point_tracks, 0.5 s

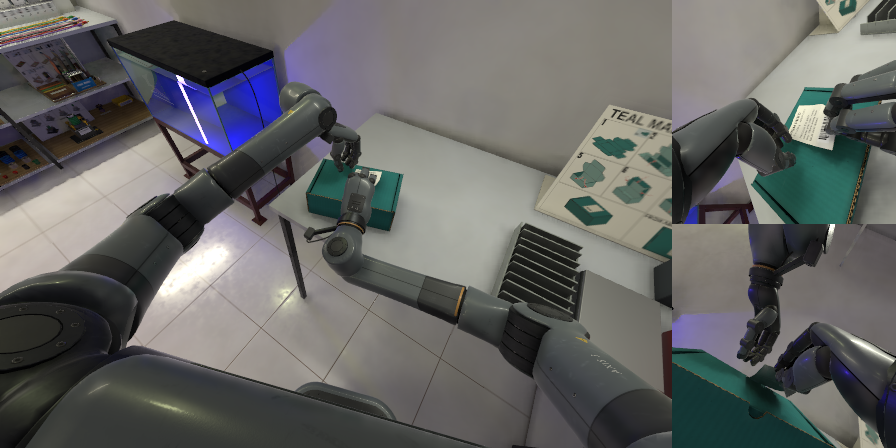R 60 -106 670, 23 -37 90, 17 -90 -41, 0, tips 16 42 122, 24 52 124, 6 55 123, -12 46 118. L 27 -165 720, 4 66 75, -80 46 -37, 16, tips 17 -31 124, 25 -63 125, 6 -63 125, -14 -63 121. Base. Camera 1379, 0 -61 -79
0: (349.9, 194.3, 0.562)
1: (357.6, 185.5, 0.674)
2: (359.2, 178.0, 0.666)
3: (0.016, 0.042, 0.122)
4: (0.024, 0.052, 0.124)
5: (0.006, 0.055, 0.123)
6: (-0.012, 0.046, 0.118)
10: (344.2, 122.5, 0.630)
11: (339.5, 166.2, 0.713)
12: (349.7, 161.3, 0.726)
13: (0.017, -0.031, 0.124)
14: (0.025, -0.063, 0.125)
15: (0.006, -0.063, 0.125)
16: (-0.014, -0.063, 0.121)
base: (0.000, 0.000, 0.000)

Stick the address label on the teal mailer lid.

0: (348.4, 200.8, 0.570)
1: (357.2, 190.0, 0.681)
2: (358.5, 182.7, 0.672)
3: (0.023, 0.072, 0.107)
4: (0.022, 0.029, 0.111)
5: (0.006, 0.042, 0.116)
6: (-0.013, 0.045, 0.118)
10: (369.5, 134.3, 0.641)
11: (362.0, 175.8, 0.725)
12: (371.6, 170.9, 0.738)
14: (0.025, -0.062, 0.125)
